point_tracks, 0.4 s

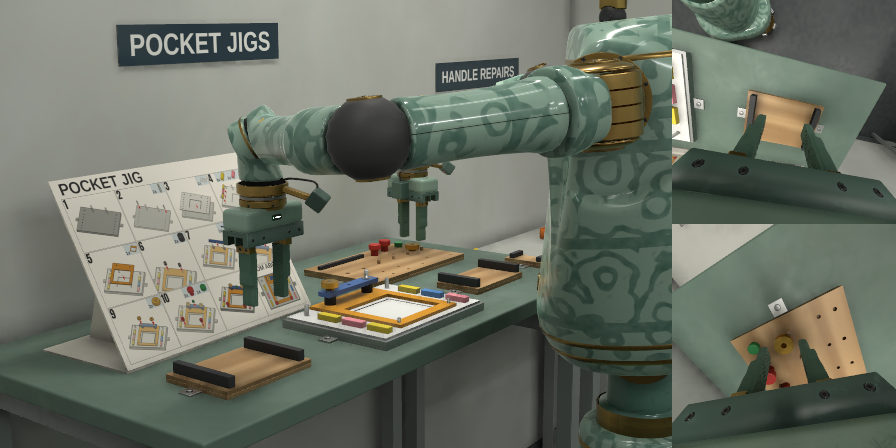R 161 19 2161, 2 98 19, 61 14 -78, 41. L -95 93 1399, 2 98 19, -63 16 -76, 50. Base. Camera 479, -2 -98 -19
0: (411.5, 175.4, 2.139)
1: (402.1, 229.8, 2.185)
2: (421.3, 234.0, 2.137)
10: (262.0, 204.5, 1.376)
11: (247.1, 296.7, 1.372)
12: (282.2, 286.0, 1.425)
base: (0.000, 0.000, 0.000)

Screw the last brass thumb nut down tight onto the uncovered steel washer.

0: (411.1, 178.4, 2.139)
1: (401.8, 232.7, 2.186)
2: (420.9, 237.0, 2.138)
10: (262.0, 204.6, 1.376)
11: (247.1, 296.8, 1.372)
12: (282.1, 286.1, 1.425)
